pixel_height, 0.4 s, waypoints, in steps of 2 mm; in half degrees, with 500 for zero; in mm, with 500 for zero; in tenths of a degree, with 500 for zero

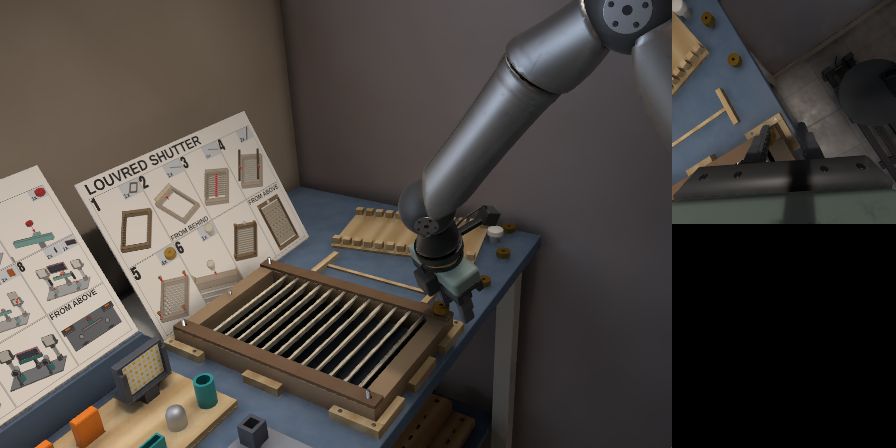R 145 589 857, 23 93 29, 49 15 -86, 38. Base. Camera 1459, -3 45 89, 100 8 0

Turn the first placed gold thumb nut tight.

R446304432498497499499 B500500500
